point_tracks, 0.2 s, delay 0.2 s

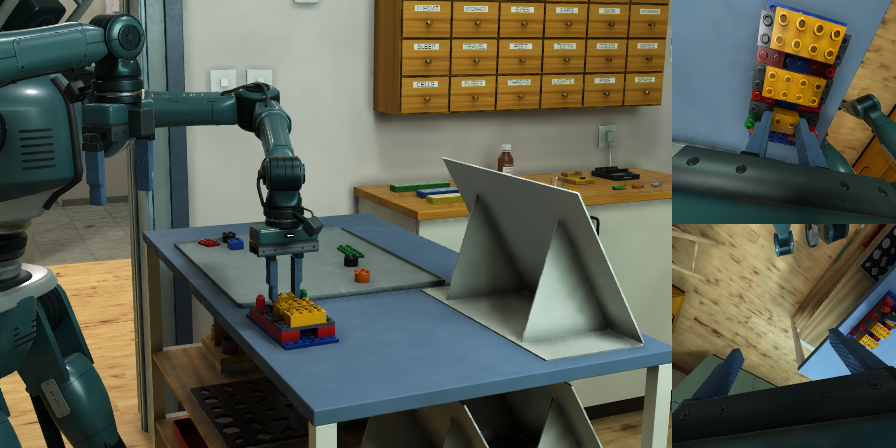R -298 -49 1247, 0 98 21, 33 -20 92, 110. L -90 119 1553, -1 98 21, -91 8 -41, 30. Base. Camera 503, 0 -98 -21
0: (117.4, 101.8, 1.221)
1: (95.0, 196.1, 1.187)
2: (145.9, 180.9, 1.307)
10: (283.0, 224.1, 1.528)
11: (269.9, 293.1, 1.542)
12: (296.8, 289.8, 1.563)
base: (0.000, 0.000, 0.000)

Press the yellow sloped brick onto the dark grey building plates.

0: (117.7, 101.9, 1.221)
1: (95.2, 196.2, 1.187)
2: (146.0, 181.0, 1.307)
10: (283.1, 233.8, 1.531)
11: (272.4, 302.3, 1.548)
12: (294.4, 299.5, 1.565)
